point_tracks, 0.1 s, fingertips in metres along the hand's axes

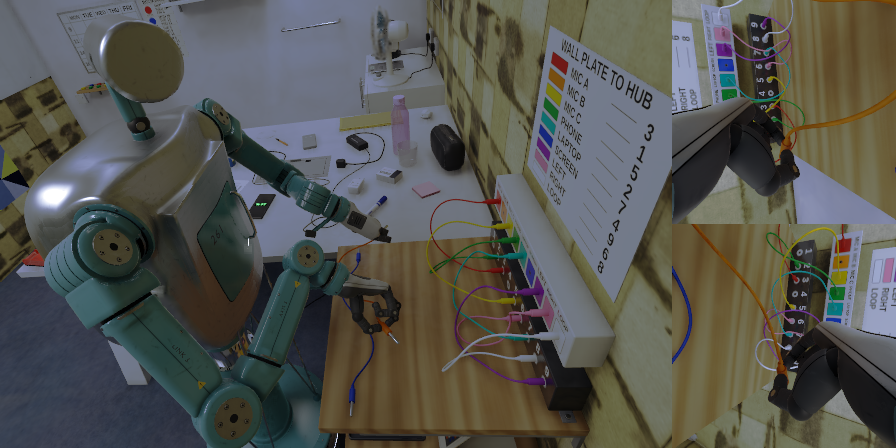R 101 212 768, 39 92 -5, 87 -35 35, 2, tips 18 34 106, 19 58 108, 6 45 63. L 116 29 1026, 49 22 84, -77 -34 54, 2, tips 18 -35 106, 18 -58 108, 7 -44 63. Base. Camera 778, -15 -78 -60
0: (361.7, 274.0, 0.774)
1: (381.1, 332.4, 0.764)
2: (390.2, 327.4, 0.772)
3 thumb: (0.018, 0.034, 0.106)
4 index: (0.019, 0.058, 0.108)
5 middle: (0.006, 0.045, 0.063)
10: (358.8, 224.3, 0.925)
11: (375.3, 232.6, 1.032)
12: (382.1, 235.5, 1.020)
13 thumb: (0.018, -0.035, 0.106)
14 index: (0.018, -0.058, 0.108)
15 middle: (0.007, -0.044, 0.063)
base: (0.000, 0.000, 0.000)

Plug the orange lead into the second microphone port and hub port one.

0: (363.8, 252.3, 0.765)
1: (390.7, 307.5, 0.760)
2: (397.5, 302.0, 0.771)
3 thumb: (0.018, 0.042, 0.102)
4 index: (0.020, 0.050, 0.103)
10: (357.7, 215.4, 0.901)
11: (380.6, 226.6, 0.999)
12: (386.0, 230.3, 0.986)
13 thumb: (0.018, -0.042, 0.103)
14 index: (0.020, -0.051, 0.103)
15 middle: (0.007, -0.045, 0.063)
